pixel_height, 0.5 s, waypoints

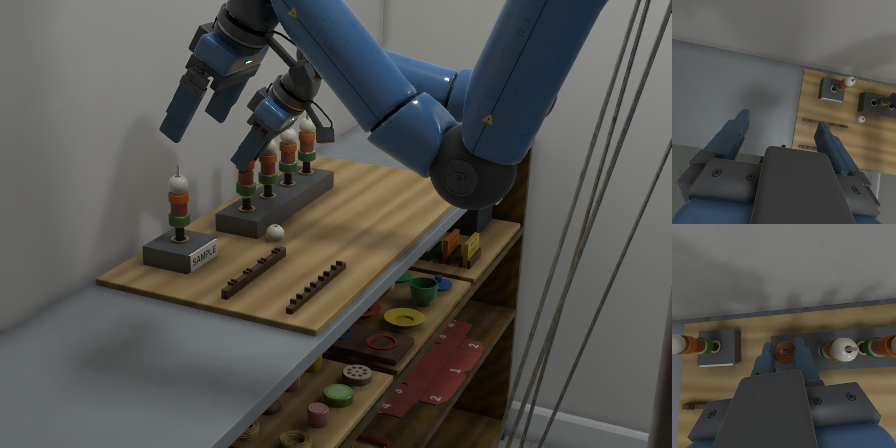R -139 512 1622, -54 82 20, 34 0 94, 30. L -168 343 1240, -46 87 21, 42 0 91, 94. Base. Camera 651, 1 36 93, 100 -2 0

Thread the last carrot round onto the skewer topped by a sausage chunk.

R246166122500500499492 L195118308500500500500 B500500500
